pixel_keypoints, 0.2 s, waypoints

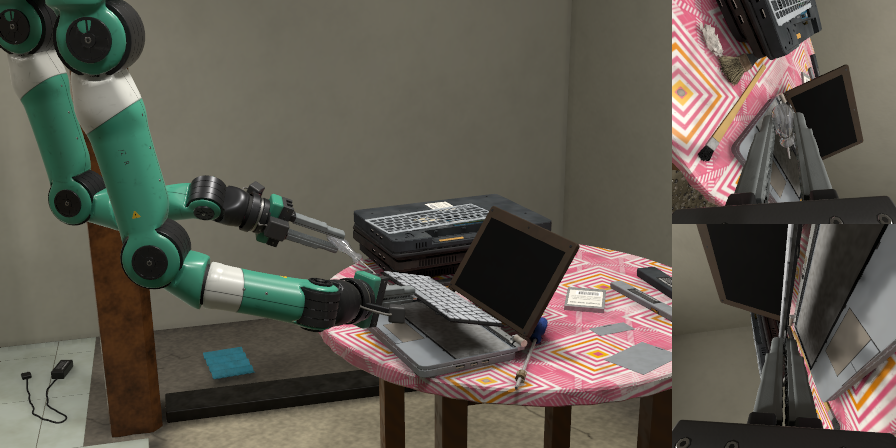R 116 116 1478, 59 0 80, -23 96 17, 2. L -3 30 1614, 90 31 31, 42 -82 -39, 18. Base. Camera 621, -3 -96 -28

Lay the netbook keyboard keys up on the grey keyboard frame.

R522596494565582495562597495 L439490506501518507496532502 B500500500
